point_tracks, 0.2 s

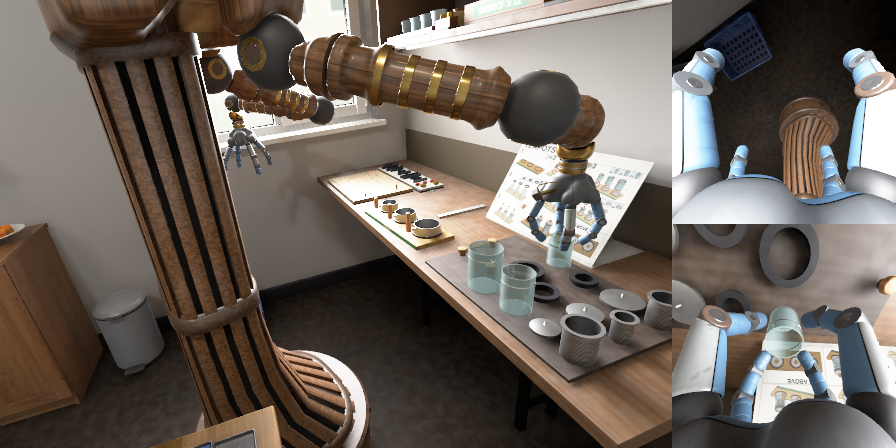R 602 34 954, 12 91 39, 40 -41 82, 72, tips 0 -46 179, 46 0 179, 0 46 179, -45 0 179. L -400 -258 1632, 11 91 40, 80 -32 50, 195, tips 0 110 179, 110 0 179, 0 -110 179, -110 0 179. Base. Camera 570, -12 -91 -39
0: (567.4, 193.1, 0.907)
1: (563.4, 243.5, 0.917)
2: (559.3, 228.5, 0.992)
3: (0.000, -0.046, 0.179)
4: (0.046, 0.000, 0.179)
5: (0.000, 0.046, 0.179)
6: (-0.045, 0.000, 0.179)
10: (241.4, 140.0, 1.584)
11: (268.4, 160.9, 1.686)
12: (224.5, 172.3, 1.578)
13: (0.000, 0.110, 0.179)
14: (0.110, 0.000, 0.179)
15: (0.000, -0.110, 0.179)
16: (-0.110, 0.000, 0.179)
base: (0.000, 0.000, 0.000)

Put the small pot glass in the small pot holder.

0: (567.2, 195.4, 0.909)
1: (563.2, 245.3, 0.920)
2: (559.3, 230.8, 0.993)
3: (0.000, -0.043, 0.179)
4: (0.043, 0.000, 0.179)
5: (0.000, 0.043, 0.179)
6: (-0.042, 0.000, 0.179)
10: (241.4, 140.0, 1.584)
11: (268.3, 160.9, 1.686)
12: (224.5, 172.3, 1.577)
